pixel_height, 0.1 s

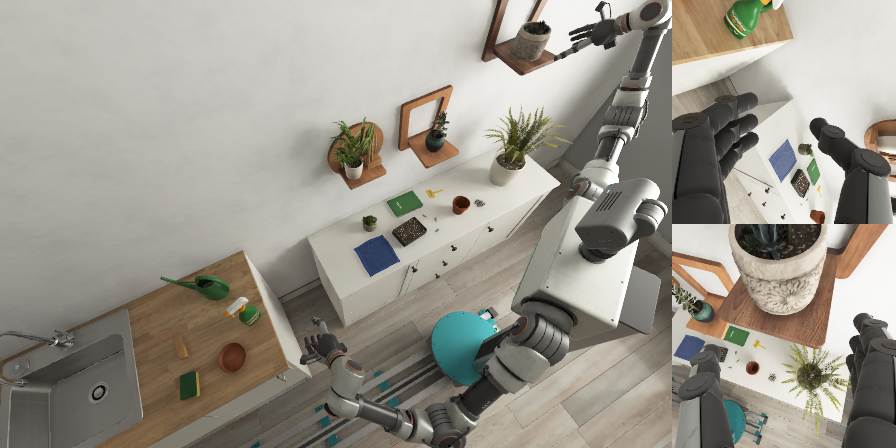R 816 694 1152, -53 70 48, 66 -1 75, 126, tips 0 -76 145, 23 74 147, 0 74 147, -23 74 146. L -139 1062 229, -49 57 66, 13 -70 70, 52, tips 0 36 145, 23 -34 146, 0 -34 146, -23 -34 146. Base. Camera 1543, -5 85 52, 100 6 0

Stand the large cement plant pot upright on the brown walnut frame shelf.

R569047849499500499500t500500500i500500500m500499500r500500500 L313329481500500500501t500500500i500500500m500499500r500500500 B500500500
